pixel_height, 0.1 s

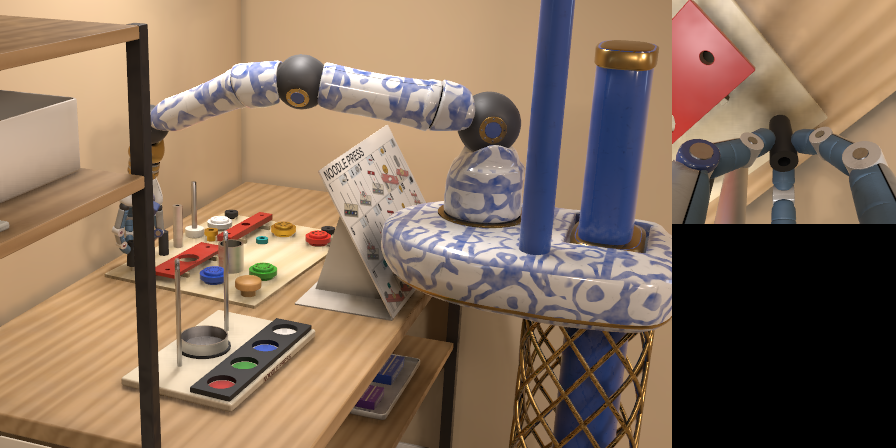R -386 662 1850, -18 98 4, -98 -18 6, 15, tips 0 -16 147, 13 8 147, -14 8 147. Base. Camera 725, 1 31 95, 100 -3 0

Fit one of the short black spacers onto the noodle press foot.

R131228097500500500485t500508497i490494495m509495495 B500500500
